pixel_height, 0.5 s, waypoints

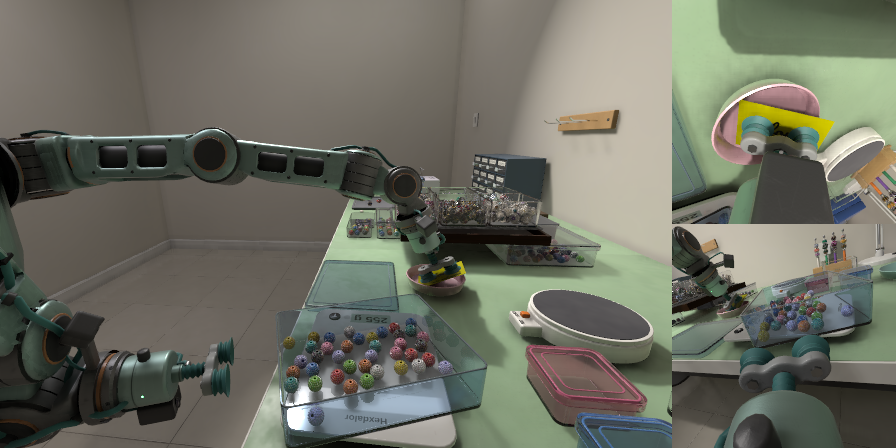R -127 246 296, 97 0 23, 23 1 -97, 40. L 196 254 544, 43 90 -11, 87 -44 -22, 0. Camera 281, -1 26 96, 100 2 0

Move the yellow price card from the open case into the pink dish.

R229364035 L439274026500500500540
